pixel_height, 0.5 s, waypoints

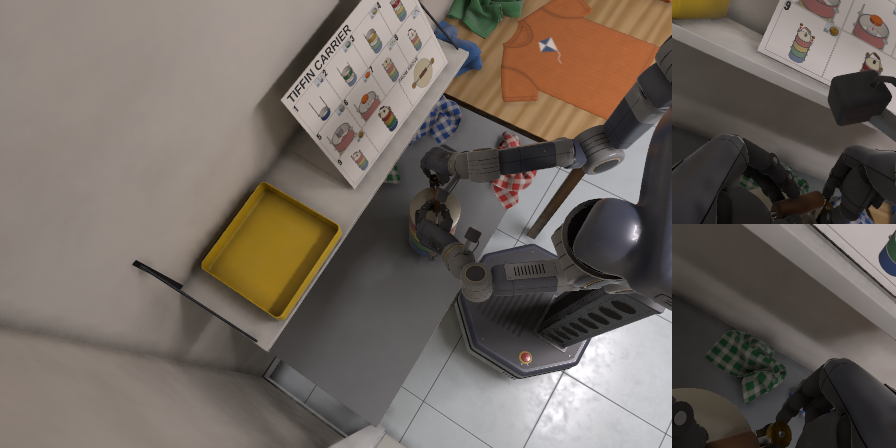R 100 1226 564, 0 100 0, -70 0 71, 9, tips 13 30 124, 15 63 125, 7 45 62, -10 43 56, -22 41 51. L 99 1181 464, 21 47 86, 97 0 -24, 11, tips 15 -35 124, 24 -61 125, 6 -60 125, -10 -43 56, -22 -42 51. Base. Camera 1484, -12 93 34, 99 13 0

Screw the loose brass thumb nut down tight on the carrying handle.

R433178257500500499503t500497500i500503500m500499501r500500500l500500500 L436206302500501500489t500482494i498507498m499512494r500500500l501501501 B500500500
